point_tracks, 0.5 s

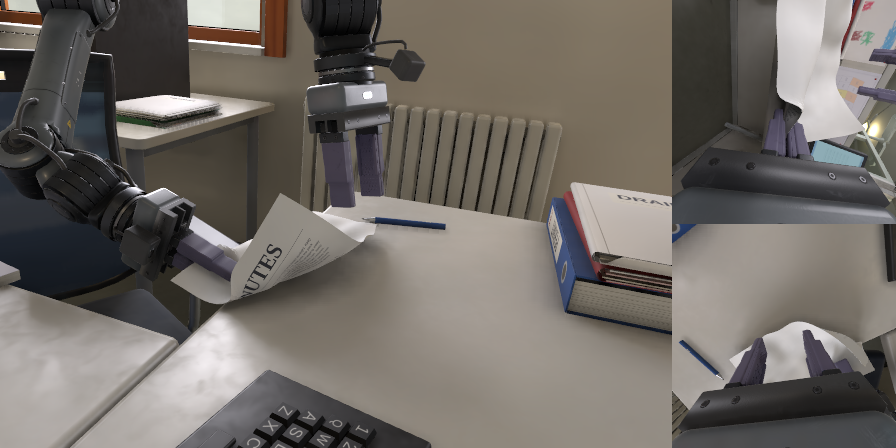R 26 -39 594, 11 97 23, -58 25 -77, 52. L -130 60 598, 86 49 -11, 41 -81 -43, 6. Base. Camera 291, 7 -93 -36
0: (346.5, 84.9, 0.567)
1: (372.8, 184.4, 0.622)
2: (339.1, 196.5, 0.567)
10: (141.7, 223.4, 0.611)
11: (228.5, 265.0, 0.593)
12: (221.6, 281.8, 0.604)
base: (0.000, 0.000, 0.000)

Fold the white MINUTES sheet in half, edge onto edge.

0: (317.6, 86.4, 0.578)
1: (324.1, 182.8, 0.649)
2: (322.2, 196.6, 0.573)
10: (141.8, 223.3, 0.612)
11: (228.2, 265.9, 0.593)
12: (221.9, 281.1, 0.603)
